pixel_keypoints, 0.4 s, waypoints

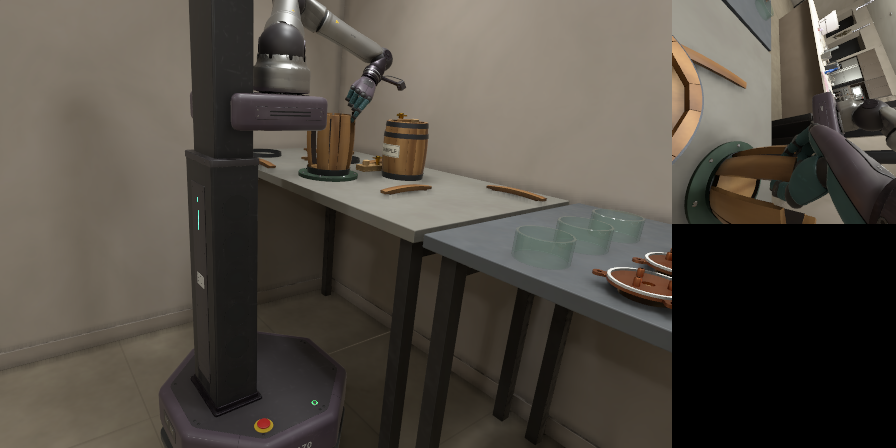R 55 -340 1392, -51 82 27, -4 29 -96, 17, tips 15 24 124, 15 67 125, 7 45 63, -10 43 56, -22 41 51. Base. Camera 1073, 6 -95 -29

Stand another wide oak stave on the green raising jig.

R535297503516347497516347508t502522494i504478493m500500500r500500500l500500500 B500500500
